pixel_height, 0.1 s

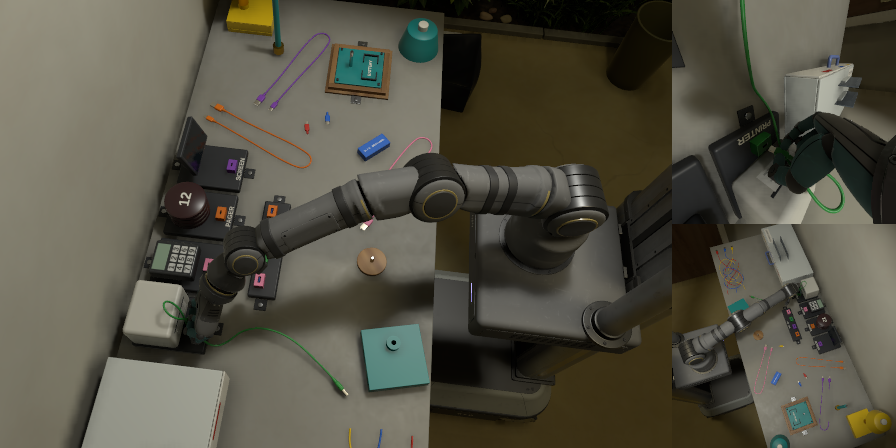R -229 997 293, -66 73 19, -2 24 -97, 1, tips 16 29 90, 16 48 92, 5 38 52. Base. Camera 1047, 4 90 44, 100 -4 0

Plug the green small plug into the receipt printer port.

R187320047500499501499t501509495i501491495m500499501 B500500500
